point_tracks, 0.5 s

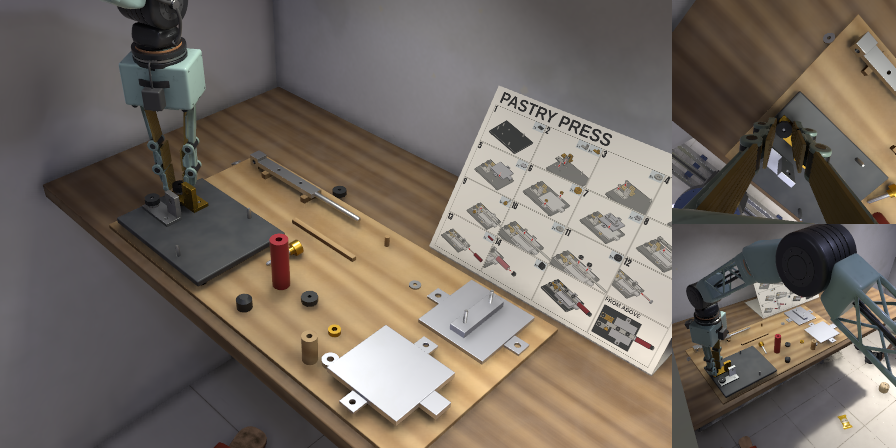R -291 -87 1407, 0 80 60, 98 11 -14, 27. Base. Camera 844, 0 -80 -60
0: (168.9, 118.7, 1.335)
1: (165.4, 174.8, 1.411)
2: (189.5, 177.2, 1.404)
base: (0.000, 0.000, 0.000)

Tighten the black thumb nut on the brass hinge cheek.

0: (168.9, 118.6, 1.335)
1: (165.2, 170.9, 1.421)
2: (189.8, 181.2, 1.394)
